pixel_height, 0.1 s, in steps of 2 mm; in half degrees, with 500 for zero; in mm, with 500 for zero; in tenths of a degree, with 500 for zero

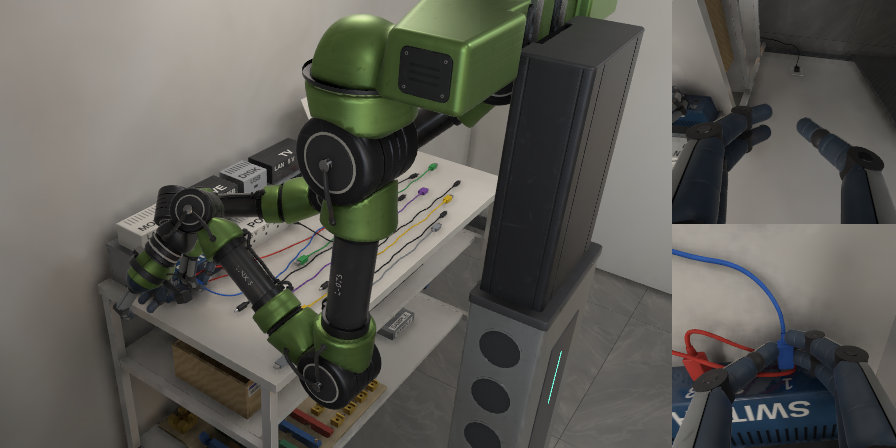R -280 952 1316, -5 100 0, -58 -3 -82, 7, tips 0 -13 144, 12 9 146, -12 14 146. L -329 792 1012, -35 90 25, -58 0 -82, 24, tips 0 21 145, 12 -20 147, -12 -20 147. Base. Camera 1764, 2 51 86, 100 -3 0

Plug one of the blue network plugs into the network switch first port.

R199281406501501501493t500518492i500486494m500483494 L138307486500500500501t500500500i500500500m500500500 B500500500
